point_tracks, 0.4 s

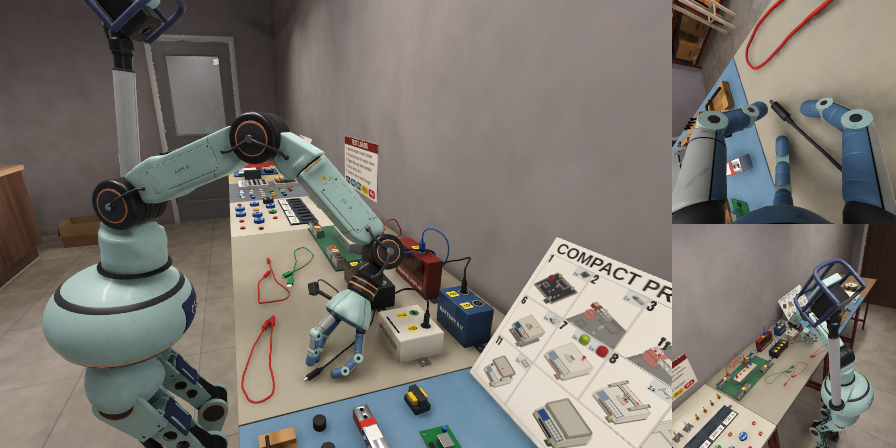R -28 270 681, -50 84 -21, 54 49 68, 46, tips 0 -30 147, 28 13 144, -29 14 144. Base. Camera 499, -1 -94 -33
0: (350.7, 306.7, 0.706)
1: (310.6, 357.4, 0.659)
2: (330.0, 365.0, 0.704)
3: (0.000, -0.030, 0.147)
4: (0.028, 0.013, 0.144)
5: (-0.029, 0.014, 0.144)
base: (0.000, 0.000, 0.000)

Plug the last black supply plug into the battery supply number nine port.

0: (352.9, 304.1, 0.708)
1: (311.2, 353.8, 0.657)
2: (333.8, 362.9, 0.709)
4: (0.034, 0.023, 0.148)
5: (-0.033, 0.023, 0.148)
